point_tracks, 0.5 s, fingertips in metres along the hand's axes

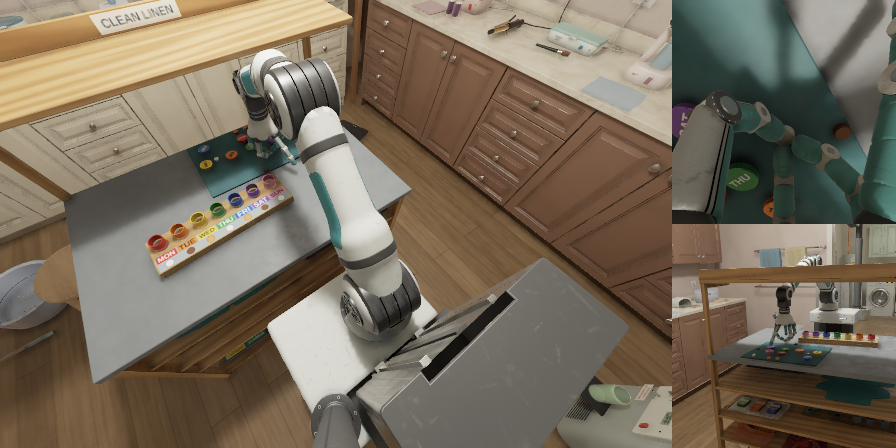R -239 -263 907, 0 51 86, -79 53 -31, 12, tips 0 -13 133, 107 -35 134, 9 12 133, -9 12 133, -107 -35 134. Base. Camera 676, 0 -52 -85
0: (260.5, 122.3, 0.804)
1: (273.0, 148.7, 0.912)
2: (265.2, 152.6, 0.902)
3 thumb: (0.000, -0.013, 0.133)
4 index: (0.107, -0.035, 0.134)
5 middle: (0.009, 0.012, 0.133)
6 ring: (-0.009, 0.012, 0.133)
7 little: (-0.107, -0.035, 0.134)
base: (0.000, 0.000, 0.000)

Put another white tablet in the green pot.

0: (231.9, 135.3, 0.714)
1: (248.2, 163.5, 0.821)
2: (242.8, 166.6, 0.814)
3 thumb: (0.000, -0.009, 0.130)
4 index: (0.103, -0.033, 0.137)
5 middle: (0.007, 0.009, 0.131)
6 ring: (-0.007, 0.010, 0.131)
7 little: (-0.098, -0.032, 0.140)
